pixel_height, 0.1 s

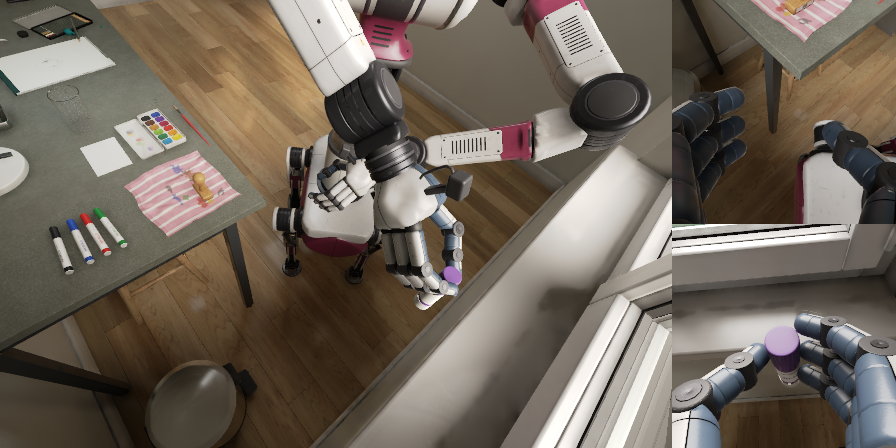R 191 349 169, 54 56 -63, -76 0 -65, 22, tips 0 -20 145, 23 17 146, 0 20 147, -23 17 146. L 51 592 500, -76 64 5, 7 0 100, 61, tips 0 40 145, 23 -38 147, 0 -38 147, -23 -38 147. Camera 718, 12 83 55, 99 -15 0

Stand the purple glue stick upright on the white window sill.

R479285370500485499485t500502500i500500500m500497499r500500500 L320187125500500500499t500500500i500500500m500500500r500500500
